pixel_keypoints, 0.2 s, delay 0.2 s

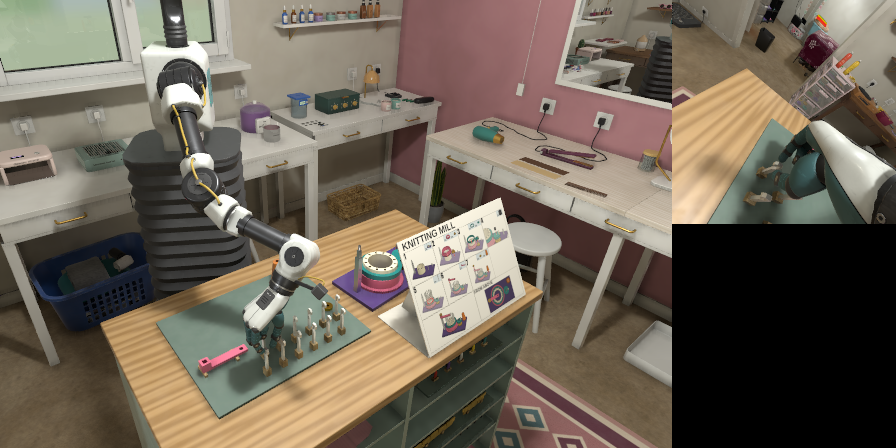R -156 276 1054, -2 86 51, -77 31 -55, 5, tips 15 32 124, 16 61 125, 6 44 74, -9 40 66, -22 39 60. Base. Camera 1672, 2 -86 -51

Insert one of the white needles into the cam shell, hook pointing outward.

R427622502434680500427685503t499502500i500498500m500500500r500500500l500501499 B500500500
